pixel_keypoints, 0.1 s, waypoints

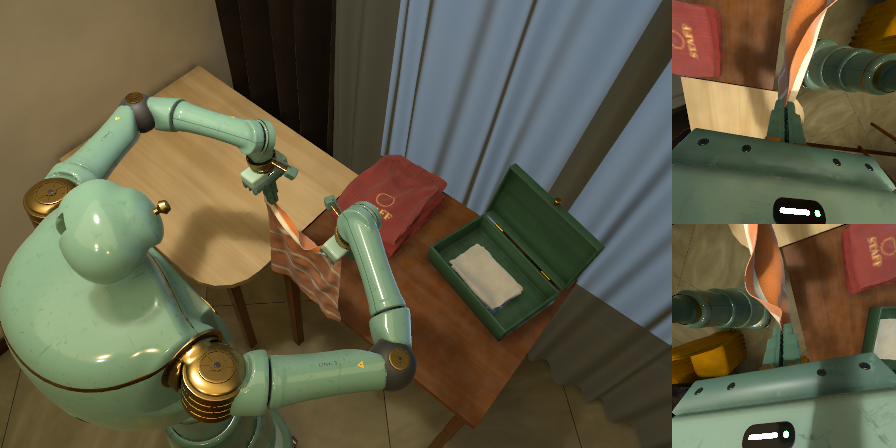R -1 67 1293, -24 33 91, 69 -60 40, 2. L -162 -66 1372, 8 62 78, -70 60 -39, 2. Base. Camera 1615, 2 -54 -84

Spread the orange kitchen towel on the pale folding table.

R512517500494546498503535501 L427410499434463501438458498 B464534523
